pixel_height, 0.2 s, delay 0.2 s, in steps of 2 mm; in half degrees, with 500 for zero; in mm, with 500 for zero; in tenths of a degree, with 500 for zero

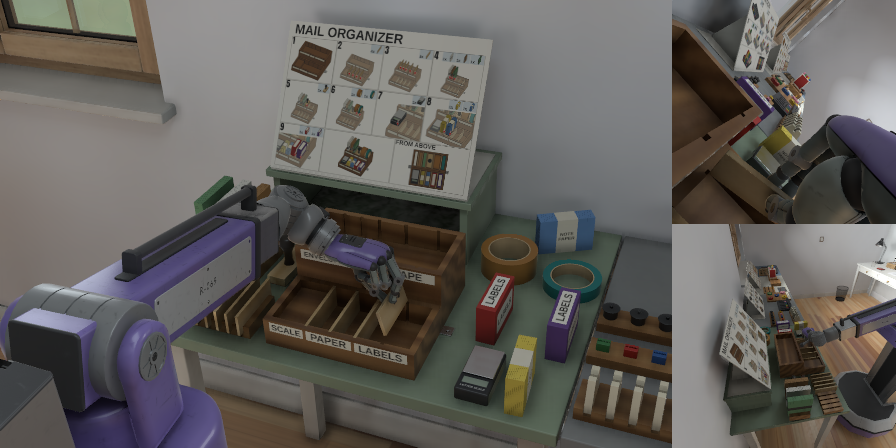R 26 932 1216, 31 92 -24, 89 -37 -25, 3, tips 15 39 122, 23 57 122, 6 57 122, -8 29 65, -17 31 58. Base. Camera 1822, -4 54 84, 100 7 0

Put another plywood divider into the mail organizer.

R387293445502506495497t500506498i500498500m500496499r500500499l501500501 B500500500
